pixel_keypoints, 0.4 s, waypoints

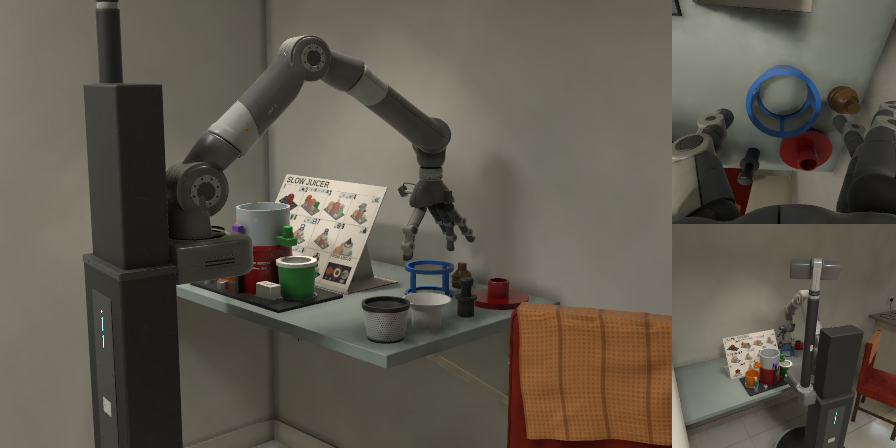R 239 60 2248, 1 98 17, 74 -12 66, 138, tips 0 -82 175, 30 122 159, 0 80 178, -30 125 157. Base. Camera 1317, -1 -98 -17

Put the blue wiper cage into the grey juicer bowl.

R593487503570564502613549504t500500500i500503497m500500500r500500500 B500500500
